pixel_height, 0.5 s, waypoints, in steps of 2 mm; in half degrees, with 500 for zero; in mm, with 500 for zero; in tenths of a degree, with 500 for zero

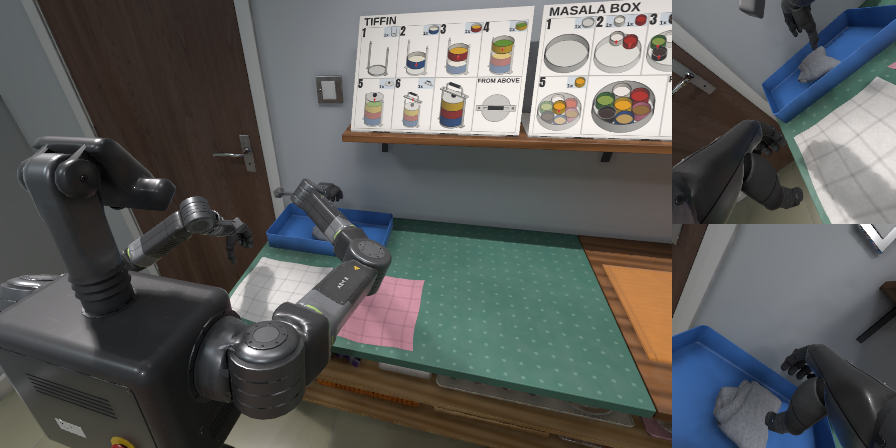R -73 601 1010, 11 93 36, 28 -37 88, 65, tips 15 7 124, 21 87 126, 4 87 125, -13 87 122, -28 89 109. L -328 636 836, 0 100 -1, -32 0 -95, 65, tips 15 -7 124, 21 -87 126, 4 -87 125, -12 -87 122, -28 -90 109. Base. Camera 1509, -4 55 83, 100 7 0

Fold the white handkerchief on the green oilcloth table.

R320245448475500507501t500500500l500501500 L245258424500499500501t500500500i500500500m500500500r500500500l500500500 B500500500
